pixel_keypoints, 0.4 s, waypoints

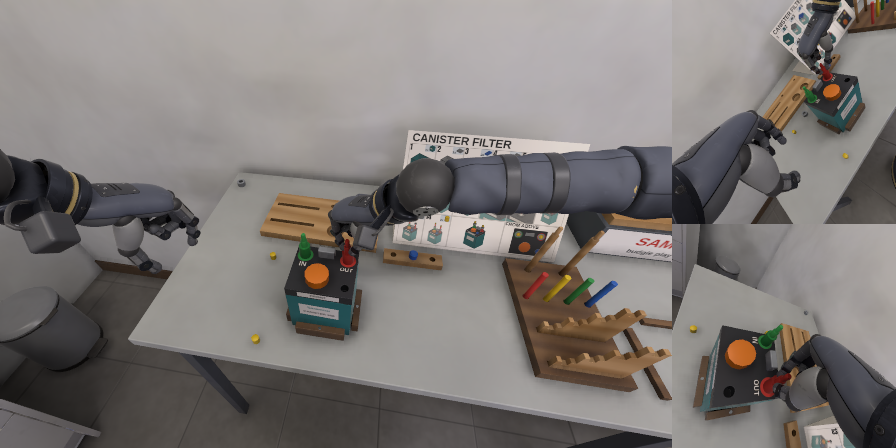R 22 44 556, -2 68 73, -77 -48 43, 1, tips 15 35 124, 17 56 126, 7 45 63, -10 42 56, -22 41 51. L -236 39 423, 0 70 72, -57 59 -57, 28, tips 15 -17 124, 15 -77 125, 7 -44 74, -10 -40 66, -21 -39 59. Base. Head -6 46. Camera 623, 0 -70 -71

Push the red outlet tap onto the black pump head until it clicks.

R514474528514544524508539519t504532485i506467482m500499500r500500500l500501500 L298440507322555502354522508t500500500m500499499r500500500l500500500 B500500500 E499500
